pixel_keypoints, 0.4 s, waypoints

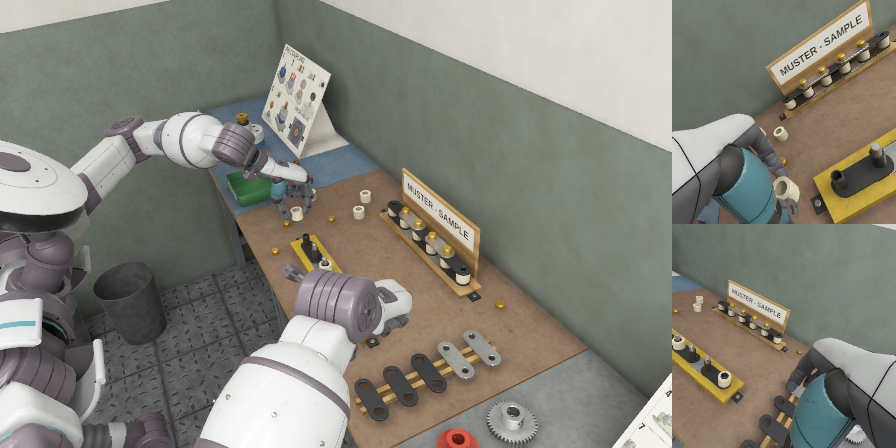R 63 188 879, -6 68 73, 77 -43 47, 54, tips 22 7 153, 21 108 155, 9 54 93. L -105 -35 1374, 11 80 58, -90 33 -29, 12, tips 21 -35 153, 23 -81 154, 9 -55 79. Base. Camera 1693, -10 -81 -58

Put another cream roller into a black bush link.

R545603500521680501551648499t500500500m500500500 L468443412471507418478504415t501492498i501509498m500500500 B500500500
